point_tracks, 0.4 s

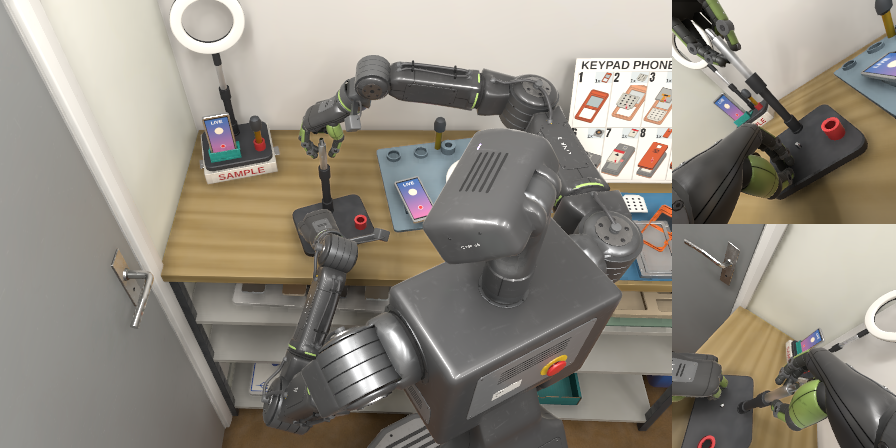R -27 -154 1320, 5 62 78, -98 -14 17, 20, tips 15 30 124, 24 64 125, 6 65 125, -10 40 62, -21 39 56. L -26 33 1404, -5 38 93, 32 88 -34, 1, tips 15 -40 123, 24 -56 125, 6 -56 125, -10 -40 66, -22 -39 60. Base. Camera 1148, -5 -62 -78
0: (318.5, 107.0, 1.226)
1: (331.7, 151.4, 1.317)
2: (313.3, 149.2, 1.324)
3: (0.015, 0.030, 0.124)
4: (0.024, 0.064, 0.125)
5: (0.006, 0.065, 0.125)
6: (-0.010, 0.040, 0.062)
7: (-0.021, 0.039, 0.056)
10: (325.1, 217.4, 1.293)
11: (324.8, 242.0, 1.400)
12: (321.8, 233.7, 1.407)
13: (0.015, -0.040, 0.123)
14: (0.024, -0.056, 0.125)
15: (0.006, -0.056, 0.125)
16: (-0.010, -0.040, 0.066)
17: (-0.022, -0.039, 0.060)
base: (0.000, 0.000, 0.000)

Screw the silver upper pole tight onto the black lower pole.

0: (318.7, 106.8, 1.230)
1: (328.5, 147.5, 1.327)
2: (316.4, 152.5, 1.320)
3: (0.015, 0.035, 0.125)
4: (0.024, 0.060, 0.126)
5: (0.006, 0.060, 0.125)
6: (-0.010, 0.040, 0.066)
7: (-0.021, 0.039, 0.059)
10: (325.5, 221.6, 1.305)
11: (326.7, 250.8, 1.408)
12: (320.7, 234.3, 1.423)
13: (0.015, -0.020, 0.127)
17: (-0.021, -0.039, 0.060)
